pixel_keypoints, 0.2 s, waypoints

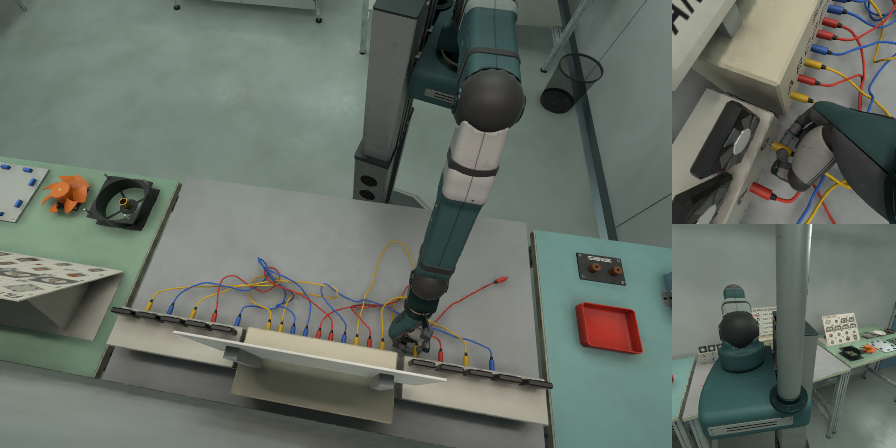R 197 314 846, 48 81 35, -76 18 62, 1, tips 16 35 106, 19 56 109, 6 45 63. Base. Camera 943, -1 -44 -90

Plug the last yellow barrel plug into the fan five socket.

R559640495582691500577691495t504515492i504484489m500500500 B500500500
